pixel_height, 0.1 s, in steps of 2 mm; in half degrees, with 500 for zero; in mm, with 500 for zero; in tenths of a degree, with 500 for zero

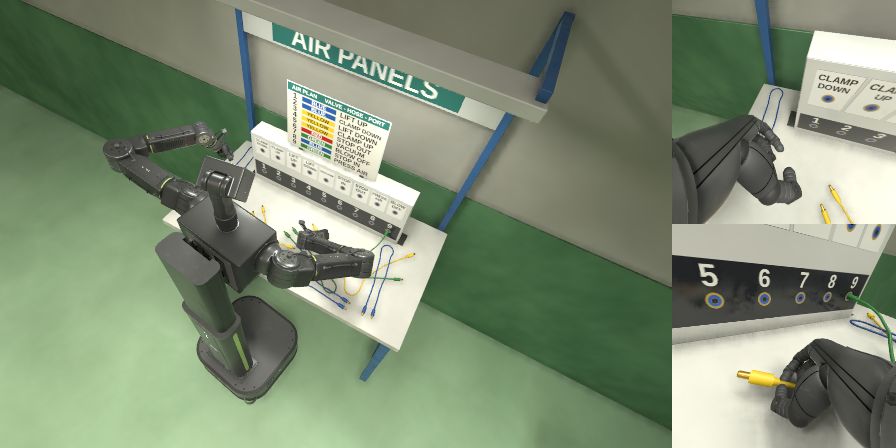R 62 1398 935, -16 84 52, 96 0 29, 0, tips 14 30 90, 16 44 91, 5 38 52, -8 36 47, -19 35 43. L -335 1160 1146, 56 78 -28, 14 -42 -90, 14, tips 14 -21 90, 14 -58 92, 5 -37 62, -8 -34 55, -18 -33 50. Base. Camera 2212, 8 81 58, 99 -10 0

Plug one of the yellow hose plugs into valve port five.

R317234401500500500500t503520488i504483487m500500500r500500500l500500500 L232158526500500500501t500501500i500500500m500500499r500500500l501500500 B500500500
